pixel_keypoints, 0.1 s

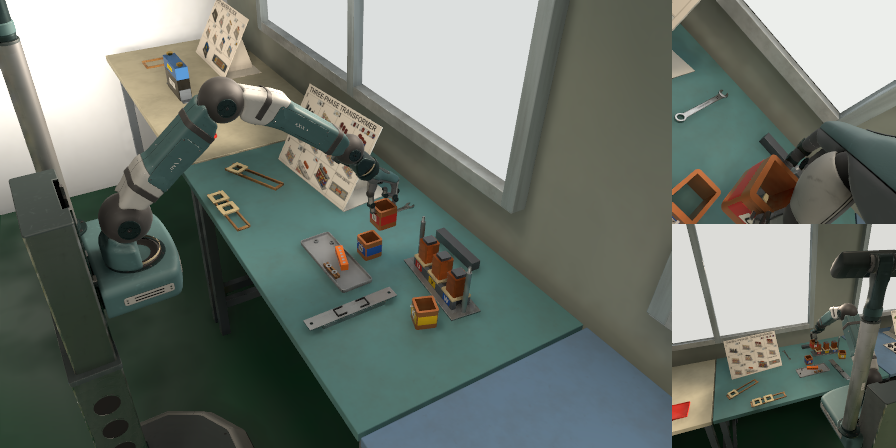R 132 -51 1679, 4 84 53, 87 -29 39, 35, tips 15 12 124, 15 79 125, 6 45 63. Base. Camera 1994, -1 -81 -59

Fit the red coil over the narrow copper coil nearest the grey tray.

R548409496542470498554465495t501523496i502477495m500499501 B500500500
